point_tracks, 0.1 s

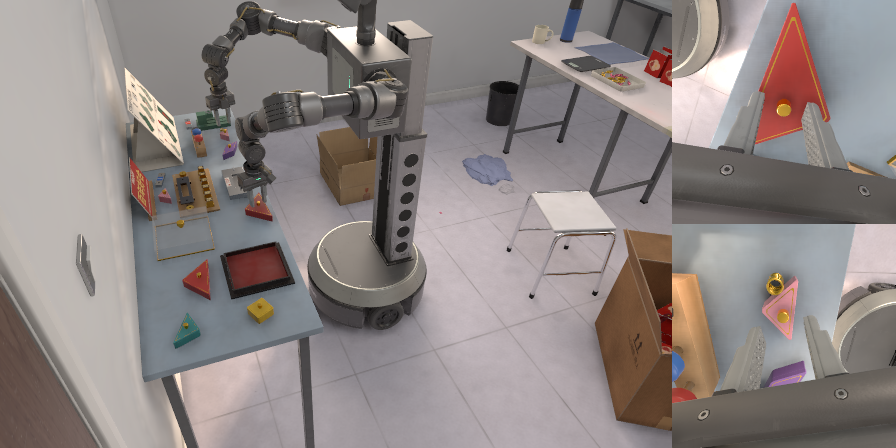R -479 -437 2145, 0 77 63, 83 -35 44, 37. L -273 -81 1761, 0 77 63, -83 36 -44, 37. Base. Camera 1096, 0 -78 -63
0: (218.5, 94.1, 2.068)
1: (216.4, 122.2, 2.132)
2: (228.7, 118.6, 2.157)
10: (253.6, 171.2, 1.684)
11: (249.8, 202.7, 1.748)
12: (264.3, 197.2, 1.773)
base: (0.000, 0.000, 0.000)

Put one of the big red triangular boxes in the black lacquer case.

0: (218.6, 94.0, 2.068)
1: (216.4, 122.2, 2.132)
2: (228.8, 118.6, 2.157)
10: (254.0, 172.1, 1.687)
11: (254.6, 201.8, 1.759)
12: (259.7, 199.9, 1.768)
